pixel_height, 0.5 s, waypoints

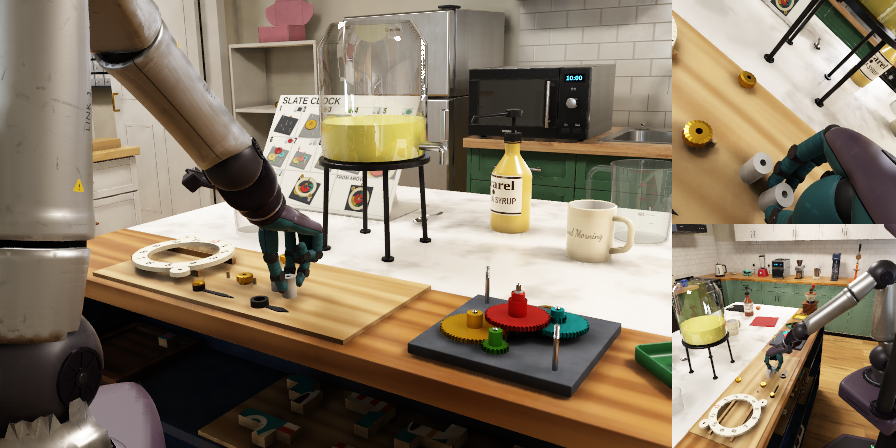R -83 324 936, 3 100 4, 53 -5 85, 14, tips 14 31 125, 24 59 126, 6 61 125, -10 40 65, -21 39 58. Base. Camera 359, -1 25 97, 100 3 0

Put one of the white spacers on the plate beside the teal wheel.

R286260065499500500486t501512496i499493498m500495498r500500494l500500495 B499501500
